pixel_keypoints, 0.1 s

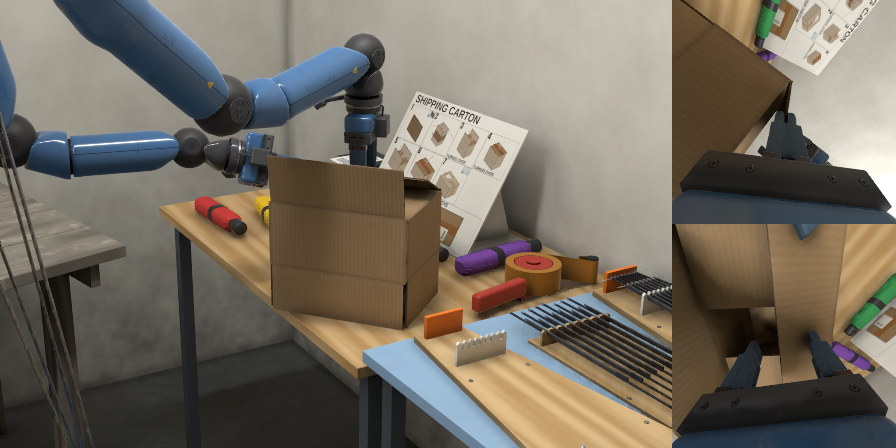R 50 -90 1938, 1 93 37, 26 -36 90, 66. L -58 -105 2008, 96 16 25, 14 -98 11, 3. Base. Camera 821, 0 -94 -34

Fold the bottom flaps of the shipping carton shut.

R524326497522432501531409497 L408402500470412500468424501 B500500500
